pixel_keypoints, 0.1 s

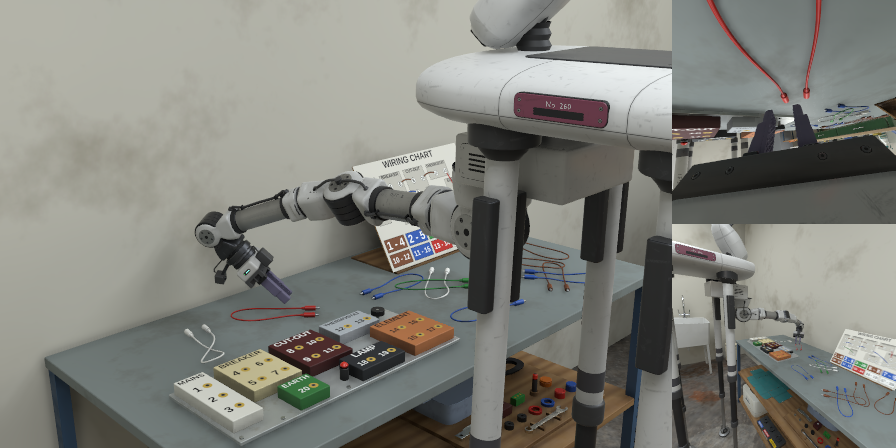R -117 163 1888, 72 67 16, 5 -28 96, 26. Base. Camera 772, -2 -95 -30

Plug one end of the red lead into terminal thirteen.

R418557500456613501457602501 B500500500
